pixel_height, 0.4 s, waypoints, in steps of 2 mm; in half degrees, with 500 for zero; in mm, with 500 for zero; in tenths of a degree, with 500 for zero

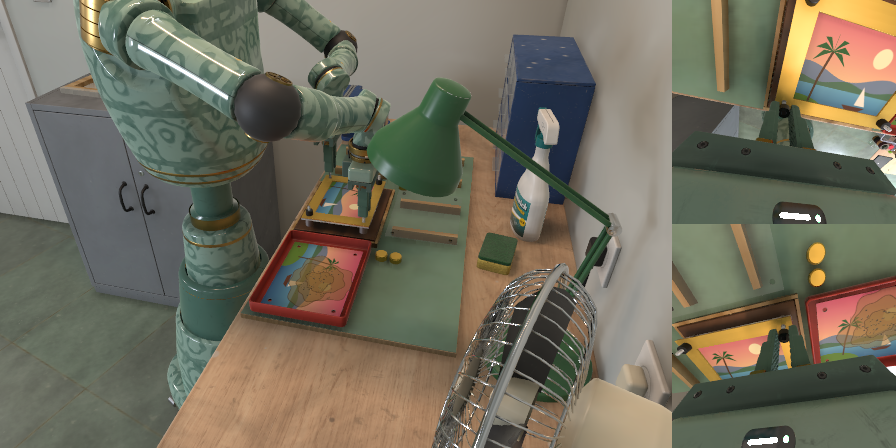R 52 565 904, -1 100 2, -26 1 -97, 15. L -21 564 1103, 0 100 -1, -26 -1 -97, 15. Base. Camera 1534, -1 56 83, 100 1 0

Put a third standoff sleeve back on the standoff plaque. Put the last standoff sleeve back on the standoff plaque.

R364209482500500500495 L329165483500500500495
